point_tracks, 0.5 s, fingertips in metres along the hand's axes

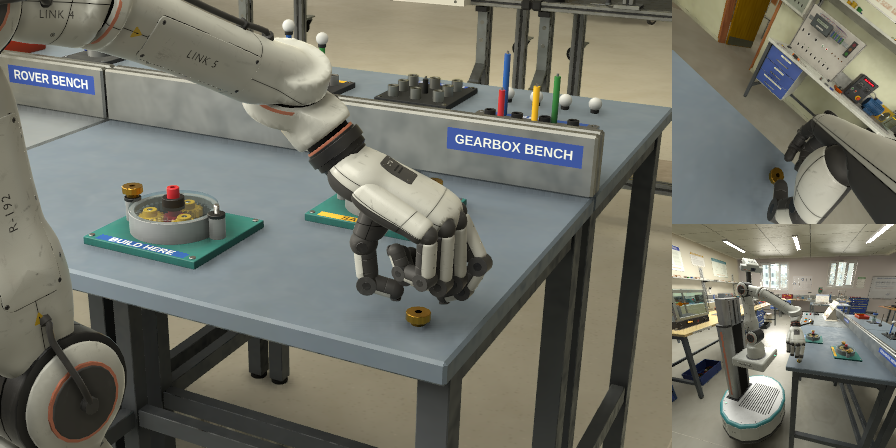R 95 90 1168, 5 93 36, 95 6 -29, 20, tips 23 38 155, 24 96 156, 9 62 105, -14 57 94, -30 56 84. Base. Camera 536, 0 -93 -36
0: (415.7, 203.2, 1.125)
1: (401.3, 301.3, 1.174)
2: (435.6, 304.1, 1.162)
3 thumb: (0.023, 0.038, 0.155)
4 index: (0.024, 0.096, 0.156)
5 middle: (0.009, 0.062, 0.105)
6 ring: (-0.014, 0.057, 0.094)
7 little: (-0.030, 0.056, 0.084)
base: (0.000, 0.000, 0.000)

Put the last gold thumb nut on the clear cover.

0: (414.1, 227.4, 1.136)
1: (399.8, 323.6, 1.185)
2: (434.2, 326.6, 1.173)
4 index: (0.024, 0.097, 0.156)
7 little: (-0.030, 0.056, 0.083)
